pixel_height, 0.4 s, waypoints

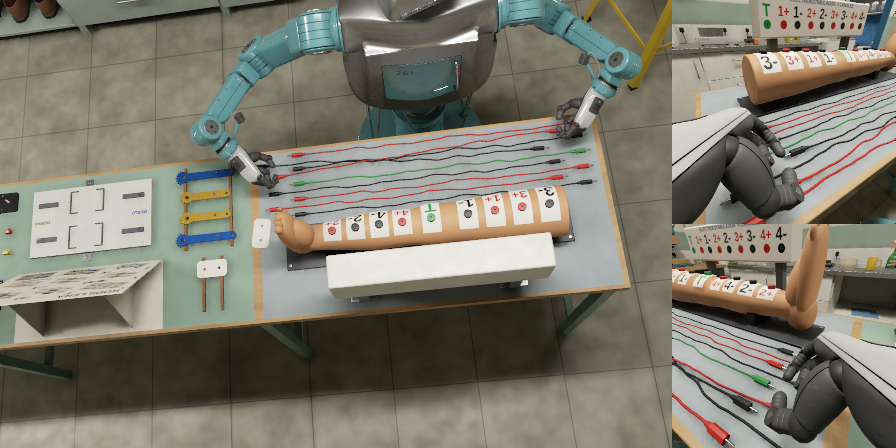R -395 1760 736, 63 76 16, 25 0 -97, 8, tips 17 31 106, 18 64 108, 6 43 74. L 355 1760 830, -65 76 7, 10 0 99, 8, tips 18 -30 107, 18 -64 108, 7 -43 74. Base. Camera 1808, -12 94 31, 99 13 0

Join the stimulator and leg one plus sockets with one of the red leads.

R267156151500500500501t500500500i500500500m500500500 L562105151499500500501t500500499i500501500m500500500
